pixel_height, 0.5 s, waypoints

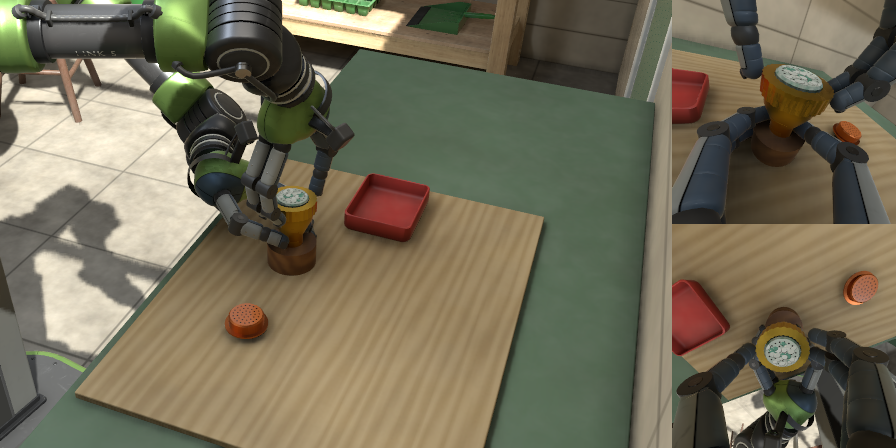R -31 521 768, -1 100 0, -66 -1 -75, 57, tips 0 -40 145, 12 34 147, -12 35 147. L -37 575 771, 72 23 -66, -63 -20 -75, 29, tips 0 17 145, 12 -20 147, -12 -38 146. Camera 622, 2 59 81, 100 -4 0

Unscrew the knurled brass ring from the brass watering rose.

R293195104501467500480t500511499i500492499m500491499 L286232048499500500486t500479491i500519493m500521496
